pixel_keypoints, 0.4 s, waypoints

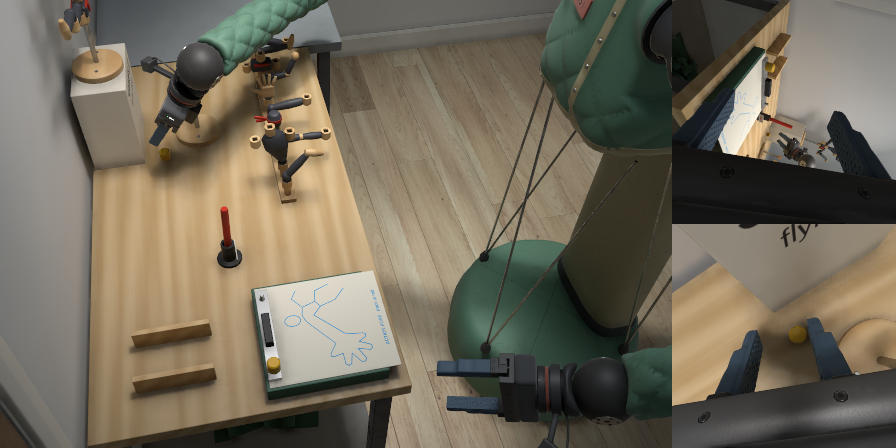R -366 -192 1473, -54 50 68, 15 -74 65, 44. L 164 234 1018, -95 4 30, -25 -67 -70, 88. Base. Camera 1071, 1 -66 -75

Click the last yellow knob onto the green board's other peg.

R347305509320372509330342508 L699745500 B500500500
